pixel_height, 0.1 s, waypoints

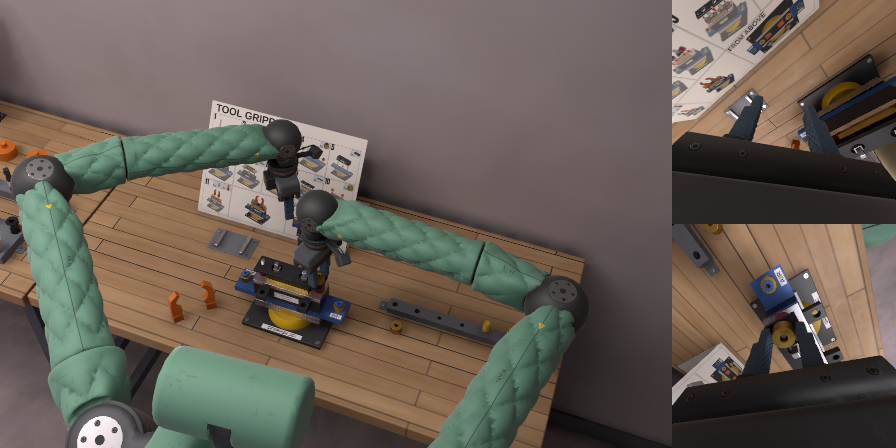R -33 1393 1122, 0 100 0, -61 0 -79, 31. L -114 1377 1323, 0 100 1, 30 1 -95, 52. Base. Camera 1566, 0 74 68, 100 0 0

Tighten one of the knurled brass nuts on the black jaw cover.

R318276173500500500469 L285204189500500500500 B500500500
